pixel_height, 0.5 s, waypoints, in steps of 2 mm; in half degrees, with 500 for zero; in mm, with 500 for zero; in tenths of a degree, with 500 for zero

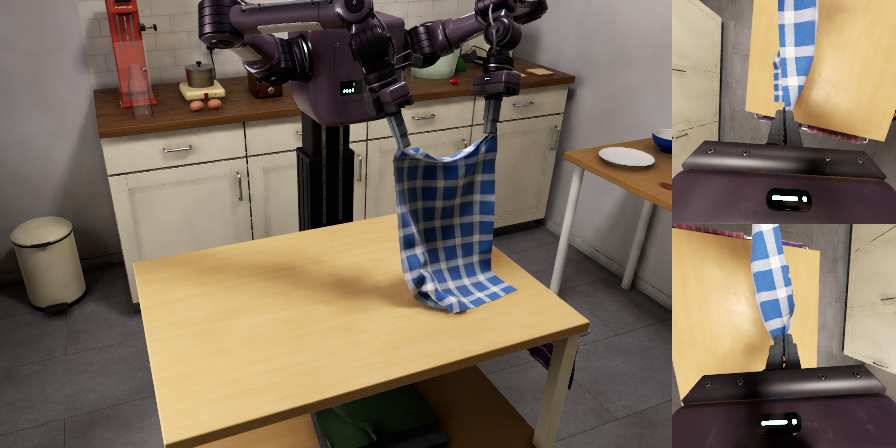R 141 422 1164, 36 92 -16, 41 -31 -86, 2. L 346 425 1262, -11 92 -38, -41 30 86, 2. Base. Camera 1597, 0 47 88, 100 0 0

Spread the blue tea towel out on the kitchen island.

R404119612500500500499 L491106610500500500499 B500500500
